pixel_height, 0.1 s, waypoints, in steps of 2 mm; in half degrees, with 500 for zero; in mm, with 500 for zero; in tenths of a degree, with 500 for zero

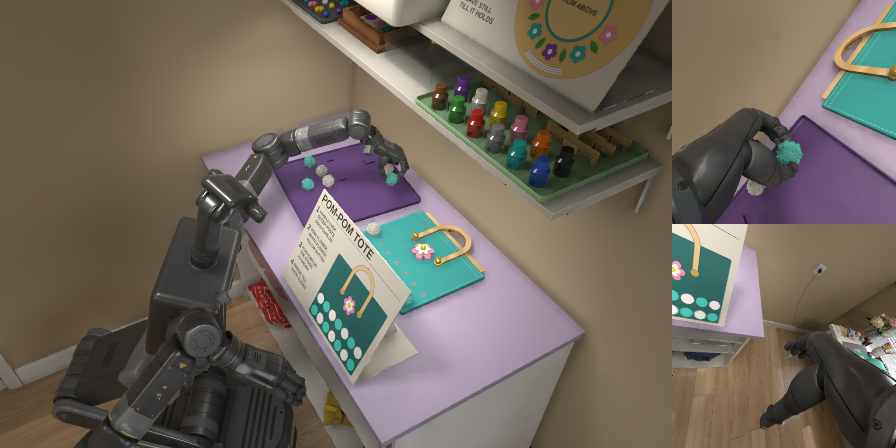R -156 1016 620, 0 100 0, 100 0 -6, 96, tips 15 -12 123, 21 106 124, 4 106 125, -13 107 122, -28 104 102. L 151 1173 1483, 0 100 0, -100 0 -6, 28, tips 15 -25 124, 24 -68 125, 6 -68 125, -10 -41 57, -21 -40 52. Base. Camera 2060, -2 68 73, 100 3 0

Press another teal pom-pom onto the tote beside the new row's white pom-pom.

R270387522500500500500 L389189443500500501486t504468489i497516495m500515494r500499499l500499499 B500500500
